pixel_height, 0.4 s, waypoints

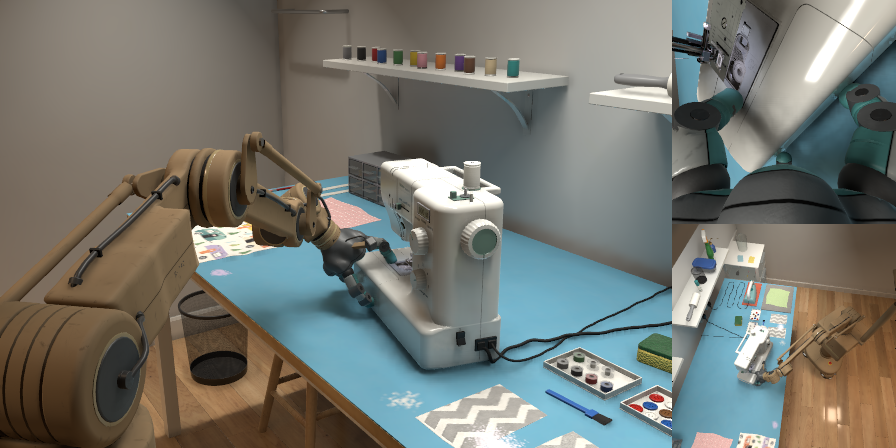R 56 543 1327, 64 74 20, -71 67 -22, 107, tips 0 -56 122, 60 34 119, -58 34 120. Camera 600, -1 31 95, 100 2 0

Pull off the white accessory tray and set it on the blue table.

R368277054500500500480t500533503i497499501m501500500
